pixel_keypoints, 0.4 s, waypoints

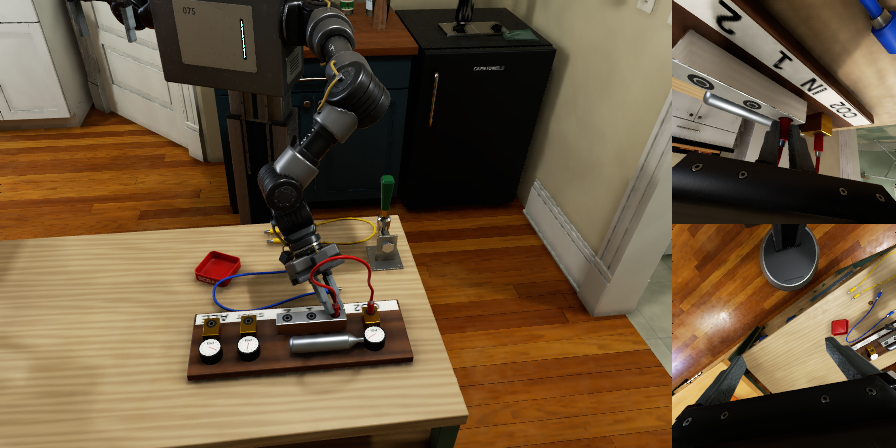R -500 -417 1127, -1 78 62, 96 18 -20, 110. L -5 171 1073, 42 91 -2, 81 -36 47, 14. Camera 879, 1 -78 -62

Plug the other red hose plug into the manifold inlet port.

R257134500 L473542499507613504486629495
